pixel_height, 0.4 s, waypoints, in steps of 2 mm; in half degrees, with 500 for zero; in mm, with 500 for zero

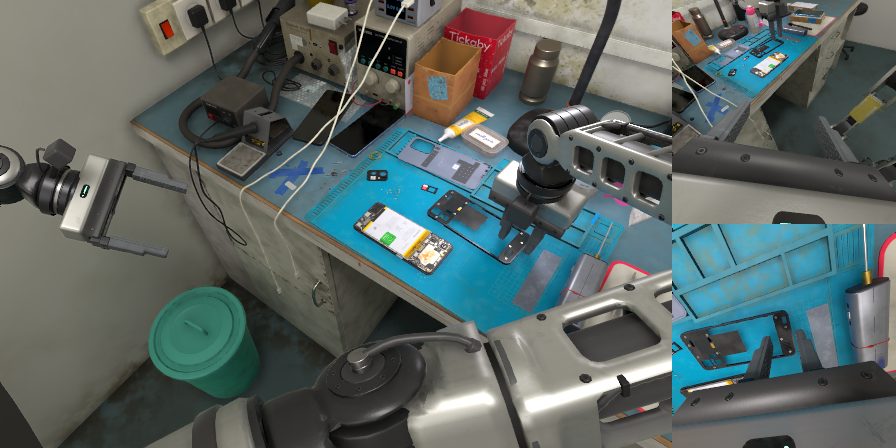R 233 563 384, 0 100 0, 70 1 -71, 33. L -283 450 373, 87 49 -2, -17 26 -95, 90. Camera 1353, -8 79 61, 100 9 0

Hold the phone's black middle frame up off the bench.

R515241390 L168217452
